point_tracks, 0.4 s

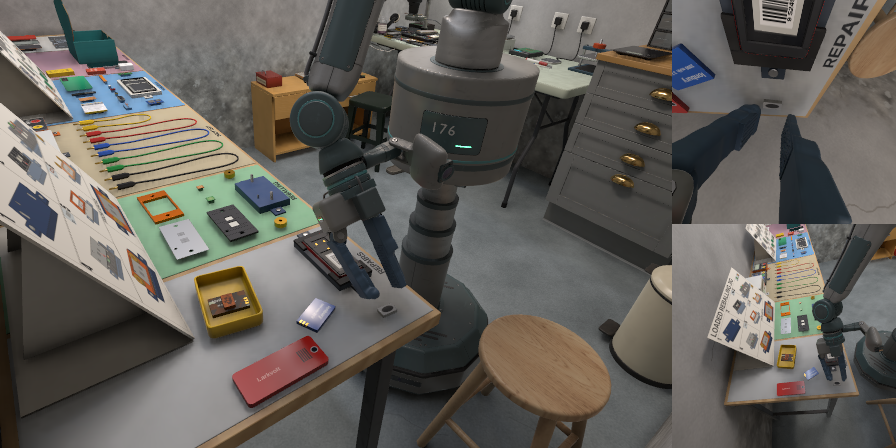R 82 82 607, 42 91 6, 85 -41 32, 30. Base. Camera 1249, 5 -83 -56
0: (357.4, 204.0, 0.599)
1: (377.6, 287.9, 0.599)
2: (405.9, 271.9, 0.615)
base: (0.000, 0.000, 0.000)

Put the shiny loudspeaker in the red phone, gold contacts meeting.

0: (360.6, 218.6, 0.595)
1: (382.8, 302.5, 0.595)
2: (410.3, 285.2, 0.613)
